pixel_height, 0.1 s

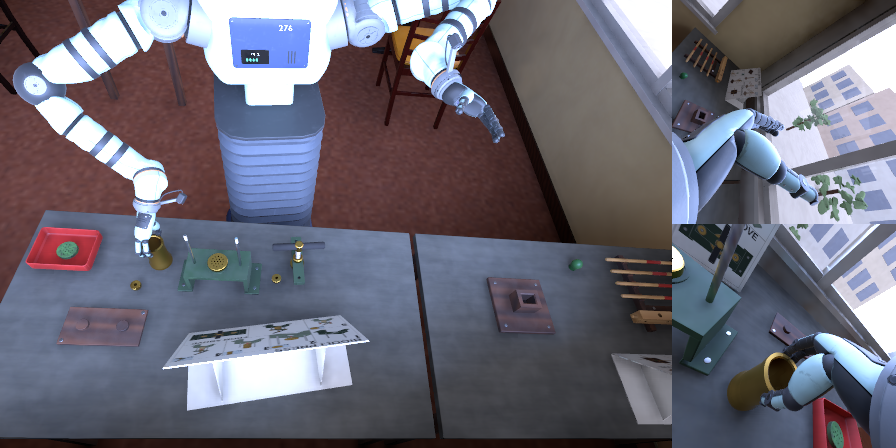R -380 997 541, 0 100 0, -25 0 -97, 46, tips 13 10 105, 21 69 105, 5 69 105. L 340 477 567, -11 -17 -98, -92 -35 17, 81, tips 13 10 103, 18 -89 104, 3 -89 105. Base. Camera 1094, 11 83 54, 99 -13 0

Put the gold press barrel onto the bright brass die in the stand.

R151242106500500500485t503538488i497479496m500480494 L479122617500500500500 B500500500
